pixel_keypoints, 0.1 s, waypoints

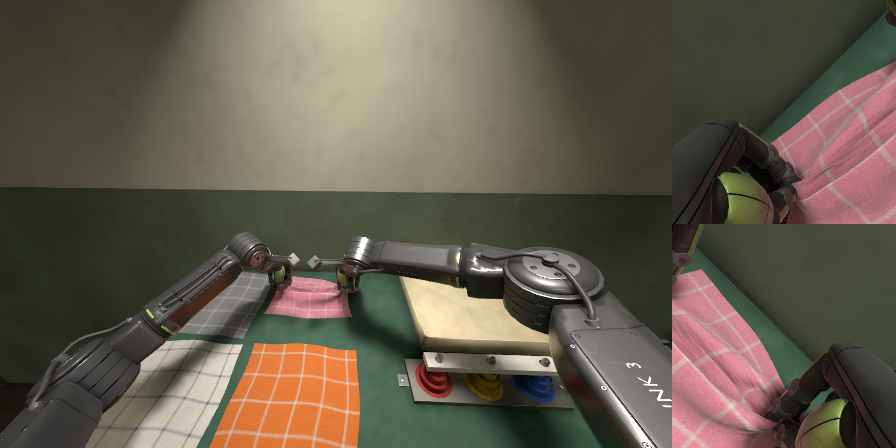R 19 195 664, -2 89 45, -17 -45 88, 0, tips 11 42 120, 21 48 125, 4 58 123, -12 49 122, -28 49 109. L -157 190 677, 2 90 44, -23 43 -87, 0, tips 16 -50 120, 23 -58 127, 4 -53 125, -12 -48 122, -28 -50 109. Base. Camera 1306, 0 -90 -44

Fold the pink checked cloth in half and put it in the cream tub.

R507539490506594491505587491t509528485i497479489m500494497r500499499l501501500 L441535491446589492449583492t503475485i496528487m501510495r500500500l500499500 B500500500
